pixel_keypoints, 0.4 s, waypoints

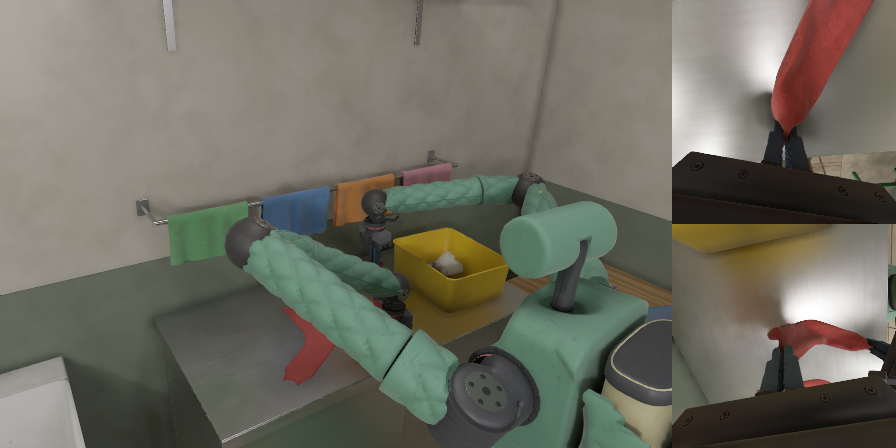R 129 122 1653, 3 90 44, 54 35 -77, 4. L 161 370 1503, -3 91 41, 97 -8 24, 6. Base. Camera 948, 3 -92 -40

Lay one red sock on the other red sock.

R540507496537553499543559494 L558636493560685493549688492 B500500500
